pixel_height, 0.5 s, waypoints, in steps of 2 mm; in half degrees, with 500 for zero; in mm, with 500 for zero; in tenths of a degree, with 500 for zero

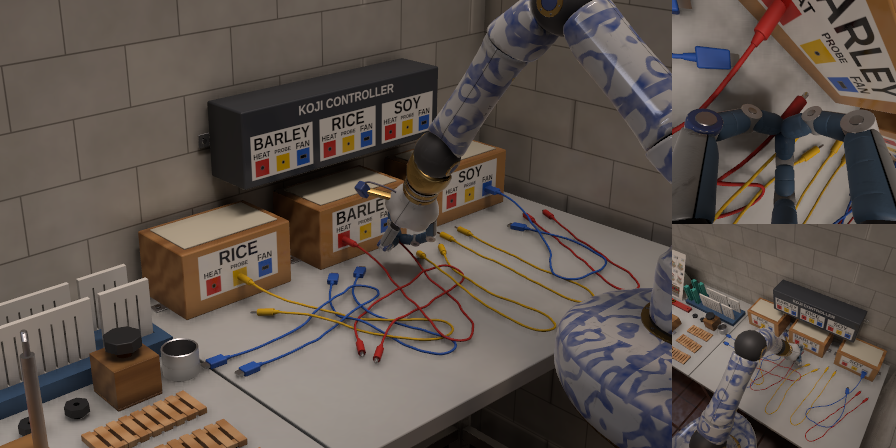R 98 697 1603, -22 82 54, 64 -30 71, 1, tips 0 -10 132, 5 3 129, -8 6 132. Base. Camera 1548, -1 38 92, 100 1 0

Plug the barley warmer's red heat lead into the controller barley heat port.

R361210467503464503499t500509494i493496495m511493492 B500500500
